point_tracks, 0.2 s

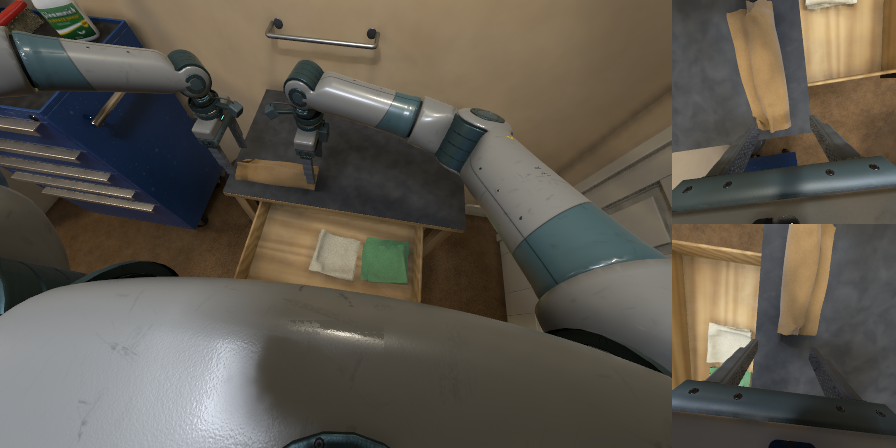R -64 -171 734, -1 42 91, 19 -89 41, 91. L -302 -204 751, 2 42 91, -18 89 -41, 90. Base. Camera 1471, 0 -41 -91
0: (310.2, 135.5, 0.625)
1: (309.3, 180.7, 0.712)
2: (317.6, 150.9, 0.757)
10: (217.7, 125.2, 0.642)
11: (228.9, 170.6, 0.728)
12: (241.6, 142.2, 0.773)
base: (0.000, 0.000, 0.000)

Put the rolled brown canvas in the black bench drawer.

0: (304.6, 129.8, 0.629)
1: (304.7, 175.2, 0.717)
2: (313.1, 145.8, 0.761)
10: (213.1, 119.2, 0.647)
11: (224.4, 164.8, 0.734)
12: (237.2, 136.9, 0.779)
